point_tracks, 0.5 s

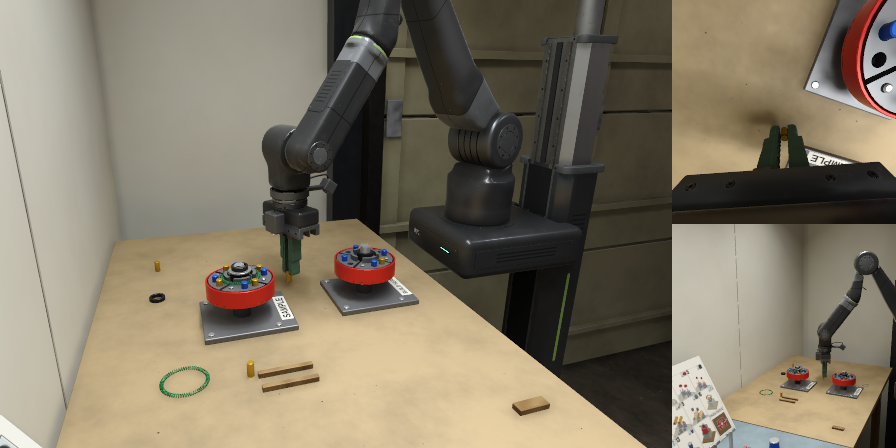R -84 80 888, -1 95 31, 68 23 -69, 9. Base. Camera 395, 1 -95 -31
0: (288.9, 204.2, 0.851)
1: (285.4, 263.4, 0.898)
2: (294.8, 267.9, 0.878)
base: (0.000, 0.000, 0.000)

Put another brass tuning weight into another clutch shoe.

0: (314.2, 162.1, 0.829)
1: (309.9, 226.0, 0.871)
2: (318.7, 228.0, 0.860)
base: (0.000, 0.000, 0.001)
